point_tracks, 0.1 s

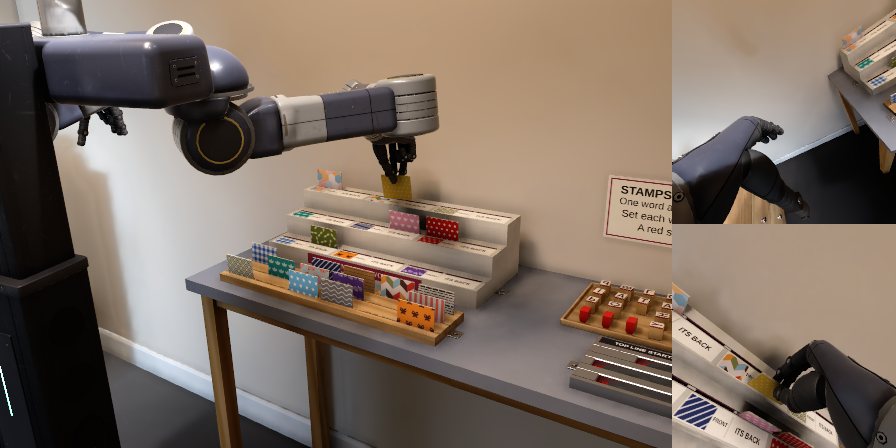R 133 -107 1443, 22 90 38, 58 -43 69, 0, tips 15 38 125, 24 52 125, 6 52 126, -10 41 61, -21 40 55. L -523 -199 1447, 5 94 33, -48 31 -82, 96, tips 15 12 123, 21 -106 124, 4 -106 125, -13 -107 122, -28 -104 102. Base. Camera 589, -5 -94 -33
0: (384.0, 123.6, 1.398)
1: (392.1, 176.6, 1.436)
2: (396.8, 173.2, 1.450)
3: (0.015, 0.038, 0.125)
4: (0.024, 0.052, 0.125)
5: (0.006, 0.052, 0.126)
6: (-0.010, 0.041, 0.061)
7: (-0.021, 0.040, 0.055)
10: (92.5, 79.8, 1.407)
11: (80.8, 139.5, 1.400)
12: (121.0, 129.2, 1.495)
13: (0.015, 0.012, 0.123)
14: (0.021, -0.106, 0.124)
15: (0.004, -0.106, 0.125)
16: (-0.013, -0.107, 0.122)
17: (-0.028, -0.104, 0.102)
base: (0.000, 0.000, 0.000)

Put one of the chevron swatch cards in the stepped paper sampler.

0: (398.8, 119.9, 1.407)
1: (407.5, 172.5, 1.446)
2: (412.0, 169.0, 1.459)
3: (0.016, 0.044, 0.123)
4: (0.024, 0.050, 0.125)
5: (0.006, 0.049, 0.124)
10: (92.5, 79.9, 1.408)
11: (80.7, 139.6, 1.400)
12: (121.0, 129.3, 1.495)
